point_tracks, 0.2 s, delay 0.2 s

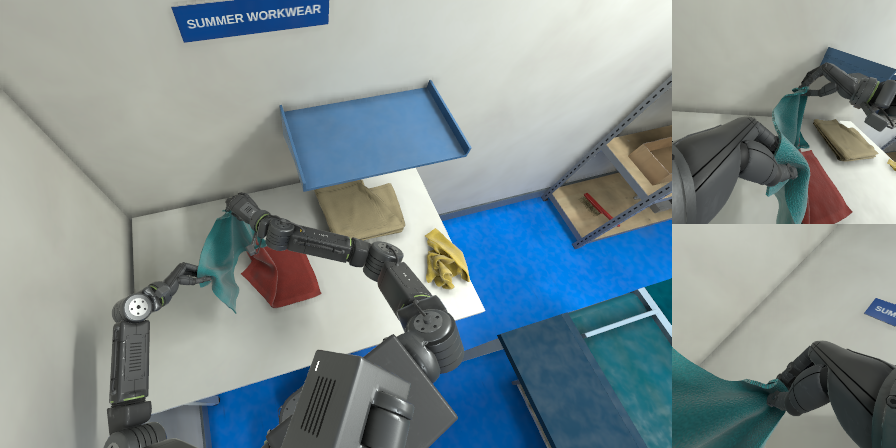R -314 -46 1031, -59 -7 80, -52 -73 -44, 1, tips 14 26 106, 18 39 105, 6 39 105, -11 38 102, -23 47 92. L -358 144 969, 79 15 59, 27 78 -56, 0, tips 12 -31 105, 19 -43 106, 3 -41 107, -10 -38 102, -23 -40 92. Base. Camera 1214, 6 -47 -88
0: (244.6, 208.7, 0.935)
1: (231.2, 210.0, 1.035)
2: (226.6, 204.7, 1.026)
3: (0.014, 0.026, 0.106)
4: (0.018, 0.039, 0.105)
5: (0.006, 0.039, 0.105)
6: (-0.011, 0.038, 0.102)
7: (-0.023, 0.047, 0.092)
10: (159.0, 271.9, 0.898)
11: (206.4, 277.8, 0.963)
12: (205.9, 271.5, 0.974)
13: (0.012, -0.031, 0.105)
14: (0.019, -0.043, 0.106)
15: (0.003, -0.041, 0.107)
16: (-0.010, -0.038, 0.102)
17: (-0.023, -0.040, 0.092)
base: (0.000, 0.000, 0.000)

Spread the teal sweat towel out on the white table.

0: (244.4, 211.5, 0.998)
1: (234.2, 213.5, 1.103)
2: (230.1, 208.6, 1.095)
3: (0.015, 0.052, 0.095)
4: (0.015, 0.026, 0.098)
5: (0.004, 0.031, 0.102)
7: (-0.023, 0.046, 0.091)
10: (153.4, 272.2, 0.883)
11: (202.8, 274.6, 0.946)
12: (201.8, 269.0, 0.959)
13: (0.015, -0.052, 0.098)
14: (0.017, -0.032, 0.101)
15: (0.004, -0.034, 0.103)
16: (-0.010, -0.039, 0.102)
17: (-0.023, -0.041, 0.092)
